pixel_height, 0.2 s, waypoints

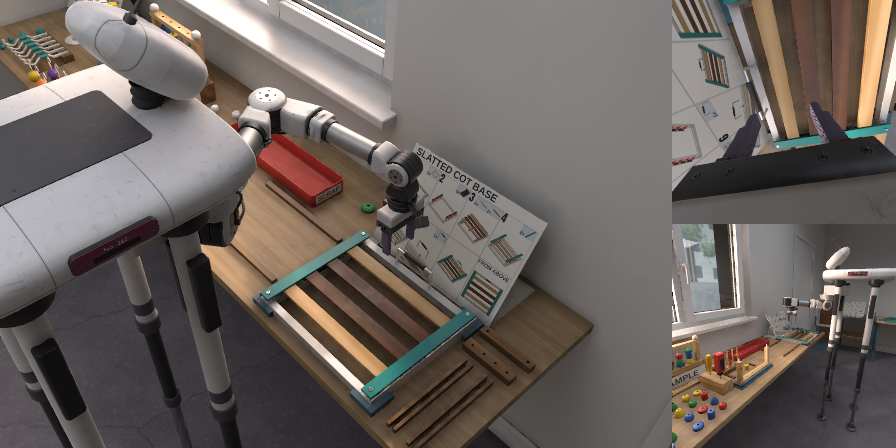R 154 1118 1143, 1 100 1, -75 1 -67, 70. Base. Camera 1310, 0 68 73, 100 0 0

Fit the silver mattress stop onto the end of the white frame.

R392239212498500500500 B500500500
